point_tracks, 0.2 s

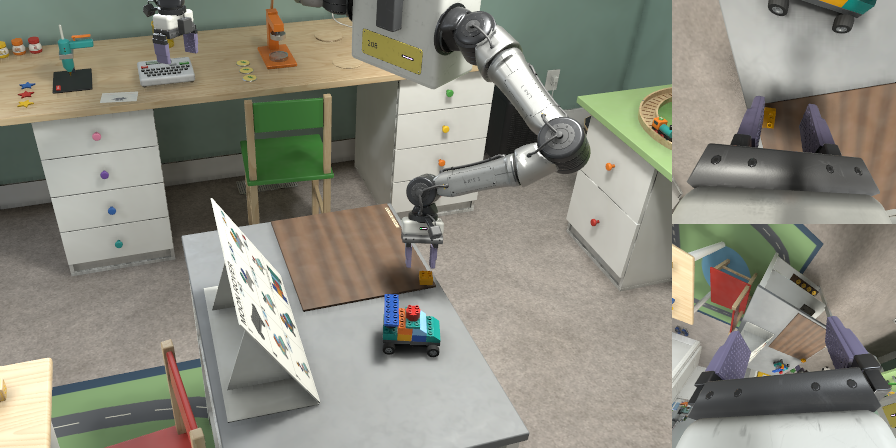R -406 -438 1885, 2 87 50, 52 -44 74, 94. L 202 90 1762, -3 98 20, -100 -4 1, 46. Base. Camera 1206, 1 -81 -59
0: (170.7, 4.5, 1.825)
1: (161.3, 58.0, 1.843)
2: (191.3, 46.3, 1.927)
10: (422.3, 211.4, 1.738)
11: (405.7, 260.0, 1.763)
12: (433.1, 261.0, 1.762)
base: (0.000, 0.000, 0.000)

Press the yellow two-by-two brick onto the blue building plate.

0: (170.7, 4.6, 1.825)
1: (161.3, 58.1, 1.843)
2: (191.4, 46.3, 1.927)
10: (426.4, 207.1, 1.774)
11: (410.4, 254.9, 1.798)
12: (437.4, 255.7, 1.797)
